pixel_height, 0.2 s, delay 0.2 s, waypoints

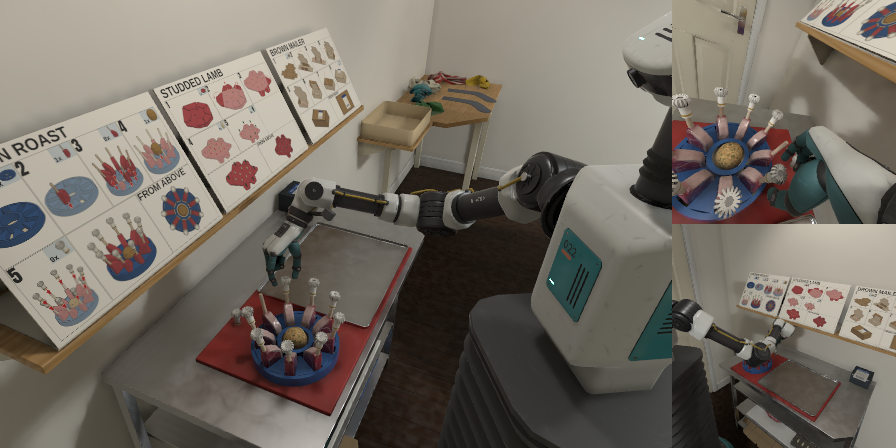R -108 723 865, 8 97 -22, -81 -7 -58, 26, tips 15 18 125, 15 75 126, 6 44 72, -10 40 63, -21 39 58. Base. Camera 884, 2 54 84, 100 -3 0

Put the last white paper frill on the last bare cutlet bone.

R284277160500500500501t500499500i500500500m500500502r500501501l500500502 B500500500
